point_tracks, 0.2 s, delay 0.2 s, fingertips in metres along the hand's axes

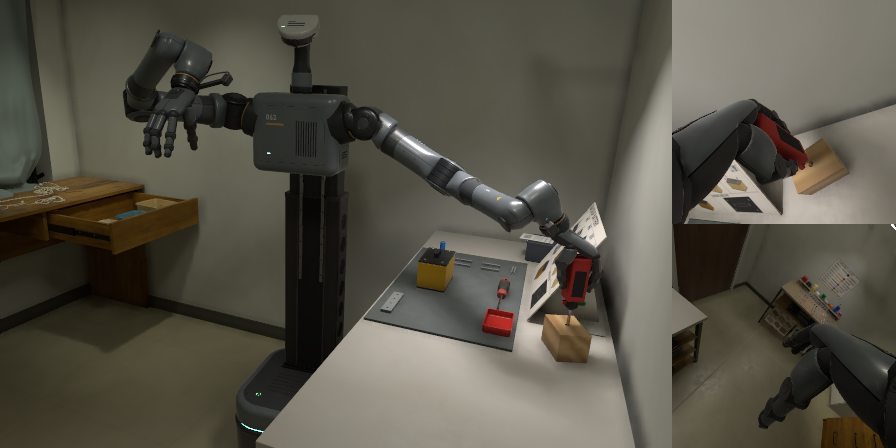R -357 -173 1127, -3 96 28, -31 26 -92, 96, tips 17 -13 122, 29 106 123, 6 107 125, -18 107 121. L 556 139 1151, -2 96 28, -100 -4 5, 36, tips 16 -21 123, 26 -73 125, 6 -74 125, -14 -67 121. Base. Camera 613, 3 -96 -28
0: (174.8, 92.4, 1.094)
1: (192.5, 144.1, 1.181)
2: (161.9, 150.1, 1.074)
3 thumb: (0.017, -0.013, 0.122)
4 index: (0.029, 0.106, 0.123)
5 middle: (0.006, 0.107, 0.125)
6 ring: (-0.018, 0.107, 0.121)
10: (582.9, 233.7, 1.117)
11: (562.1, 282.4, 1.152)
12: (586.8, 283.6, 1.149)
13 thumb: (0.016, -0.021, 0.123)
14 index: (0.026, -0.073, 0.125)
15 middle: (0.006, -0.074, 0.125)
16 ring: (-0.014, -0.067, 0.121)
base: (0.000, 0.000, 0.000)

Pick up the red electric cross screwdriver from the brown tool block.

0: (174.4, 92.2, 1.095)
1: (192.2, 143.9, 1.182)
2: (161.6, 149.8, 1.075)
10: (587.6, 204.5, 1.098)
11: (569.7, 255.0, 1.133)
12: (588.0, 255.8, 1.131)
13 thumb: (0.020, -0.052, 0.113)
14 index: (0.024, -0.052, 0.119)
15 middle: (0.006, -0.061, 0.120)
16 ring: (-0.015, -0.067, 0.121)
